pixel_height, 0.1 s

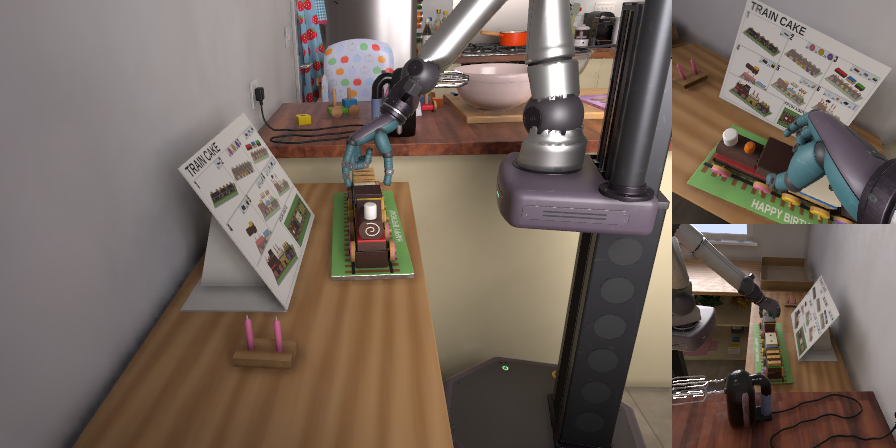R 50 340 993, 0 95 -30, -100 0 1, 43, tips 15 7 125, 15 87 126, 6 43 72, -10 41 63, -21 40 58. Base. Camera 494, -2 40 92, 100 4 0

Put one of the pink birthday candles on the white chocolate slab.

R366178155500500500501t500500500i500500500m500500502r500500502l500500500 B500500500
